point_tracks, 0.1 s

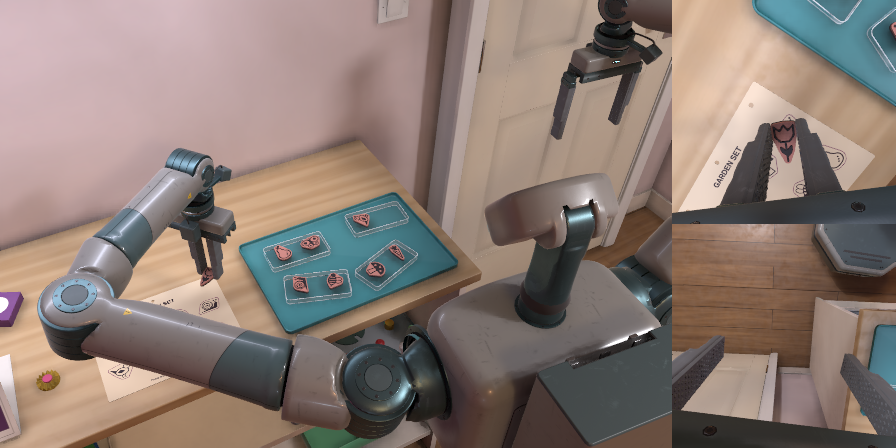R 501 -200 1321, 0 73 68, -93 25 -27, 128. L -258 93 1353, 1 72 69, 93 26 -28, 26. Base. Camera 1073, 0 -73 -68
0: (601.9, 69.8, 1.239)
1: (615.8, 115.6, 1.341)
2: (554.3, 131.1, 1.302)
10: (200.2, 226.0, 1.270)
11: (218.8, 271.4, 1.346)
12: (199.1, 265.2, 1.359)
base: (0.000, 0.000, 0.000)

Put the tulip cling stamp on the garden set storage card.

0: (602.0, 69.8, 1.239)
1: (615.8, 115.6, 1.341)
2: (554.3, 131.1, 1.302)
10: (172.7, 238.6, 1.252)
11: (191.7, 281.5, 1.333)
12: (173.9, 280.5, 1.335)
